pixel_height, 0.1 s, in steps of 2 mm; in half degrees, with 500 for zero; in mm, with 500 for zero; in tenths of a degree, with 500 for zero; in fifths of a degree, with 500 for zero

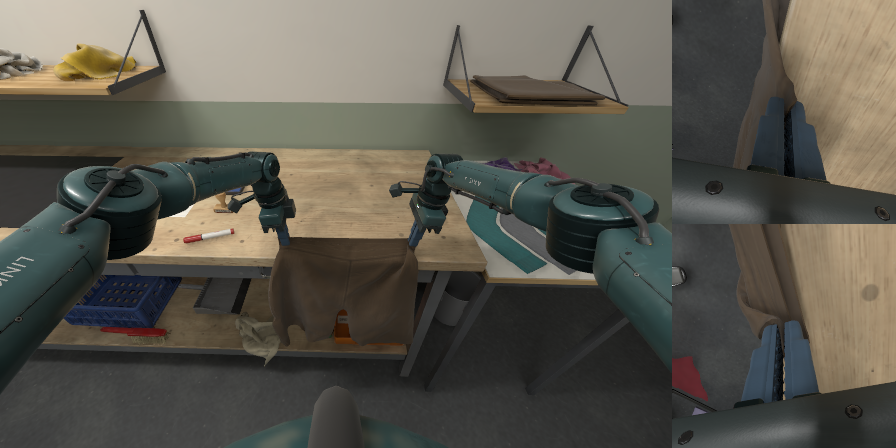R 202 490 517, -14 99 -1, -2 0 100, 4. L -131 485 514, 13 99 0, 0 0 100, 3. Base. Head 0 40. Camera 1197, 0 64 76, 100 0 0

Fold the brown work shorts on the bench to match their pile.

R413239354500500499502 L284238356500500500497 B500500500
